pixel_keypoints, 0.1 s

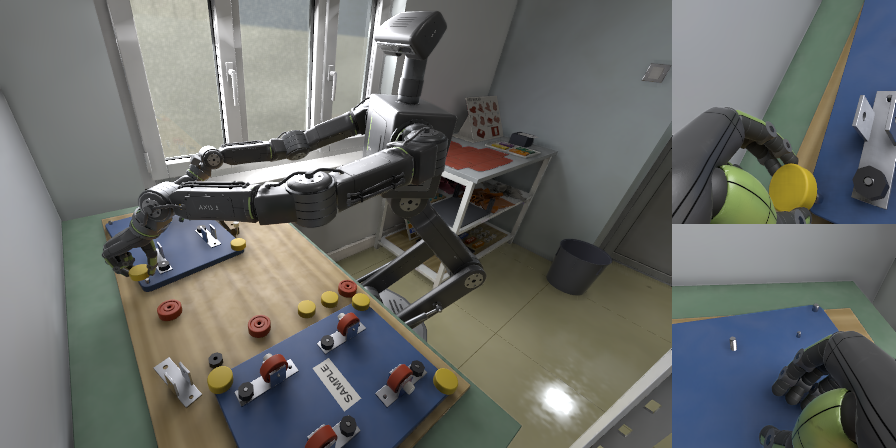R -505 -19 945, -3 100 4, -99 -2 -17, 27, tips 15 26 125, 21 67 125, 4 68 125, -12 67 121, -28 70 109. L -458 106 705, -8 85 52, 100 8 3, 34, tips 16 -21 124, 24 -70 125, 6 -70 125, -10 -42 56, -22 -42 51. Base. Camera 565, 8 -85 -52

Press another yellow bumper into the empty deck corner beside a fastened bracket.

R339439511347495509334496511t500500500i500499500m500499500r496522504l500500500 L293506513315571512299569513t503470490i498515496m500516494r500500500l500500500 B500500500
